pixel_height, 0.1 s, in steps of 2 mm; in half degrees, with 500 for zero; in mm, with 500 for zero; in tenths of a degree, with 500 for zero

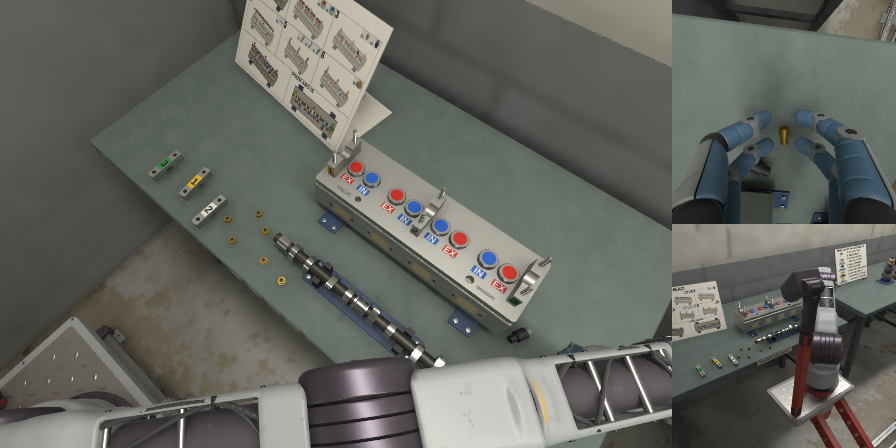R 383 714 30, 0 100 0, -54 0 -84, 25, tips 19 -21 147, 18 20 147, -18 20 147, -18 -21 147. Base. Camera 1639, -1 91 42, 100 1 0

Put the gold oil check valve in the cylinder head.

R559382456500501500500t500500501i500500500m500500500r500500500
